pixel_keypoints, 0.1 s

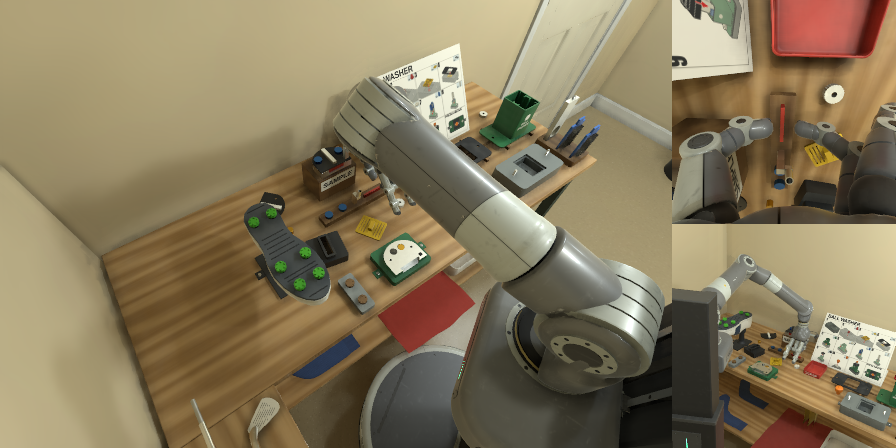R 130 -127 1106, 0 59 81, 56 67 -49, 26, tips 0 -26 158, 30 122 159, 0 23 160, -30 125 157. Base. Camera 875, 0 -59 -81

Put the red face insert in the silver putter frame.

R545395502537434500544444504t500503500i500503497m500497500r500500500 B500500500
